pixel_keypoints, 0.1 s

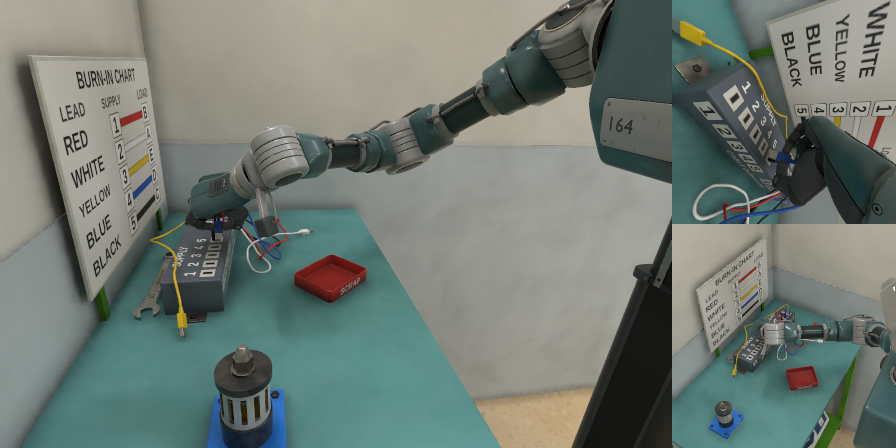R -216 7 698, -17 47 87, -98 0 -19, 4, tips 18 33 106, 18 59 108, 6 45 63, -10 43 55, -22 42 51. Base. Camera 1194, 4 -92 -39

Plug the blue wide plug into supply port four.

R374453501387505500377505501t500507497i501492496m500500500r500500500l500500500
